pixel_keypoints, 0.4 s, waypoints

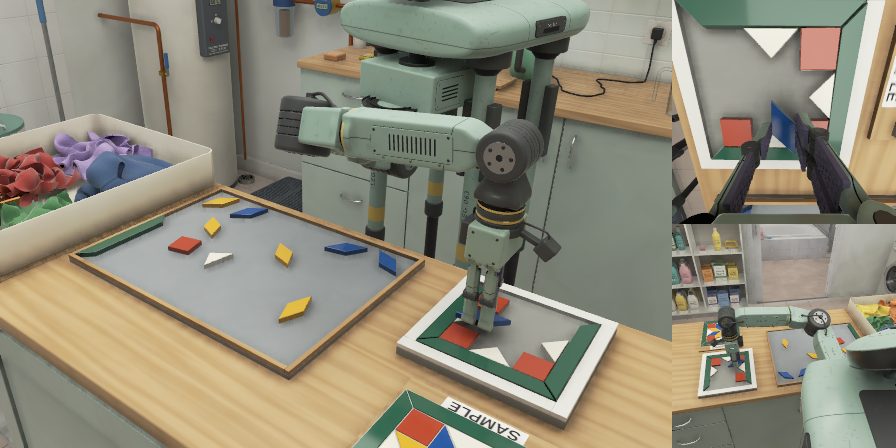R 217 123 897, -2 88 47, -59 37 -72, 30. Base. Camera 576, 1 -89 -46

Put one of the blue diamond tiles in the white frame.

R659520501653616499641638503 B500500500
